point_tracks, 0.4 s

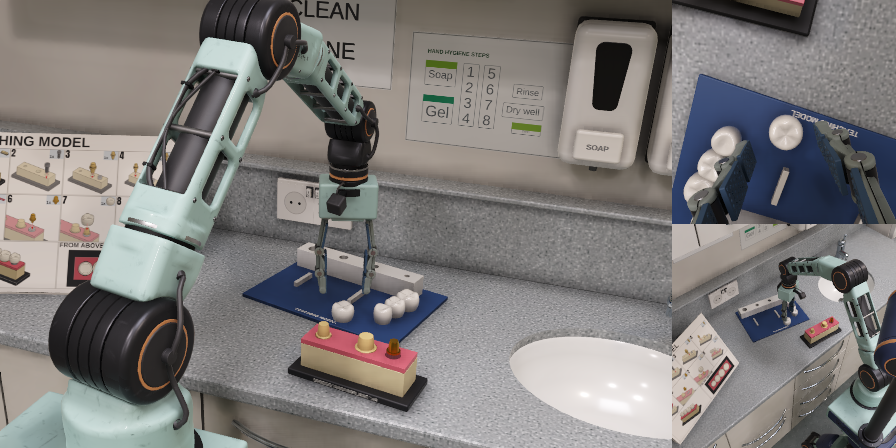R 15 96 1256, -3 93 36, -100 -2 -3, 60. Base. Camera 639, 4 -93 -37
0: (346.2, 213.7, 1.212)
1: (367.2, 279.4, 1.257)
2: (320.4, 278.7, 1.255)
base: (0.000, 0.000, 0.000)

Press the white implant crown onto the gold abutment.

0: (344.8, 218.4, 1.218)
1: (366.0, 283.0, 1.264)
2: (319.5, 283.2, 1.260)
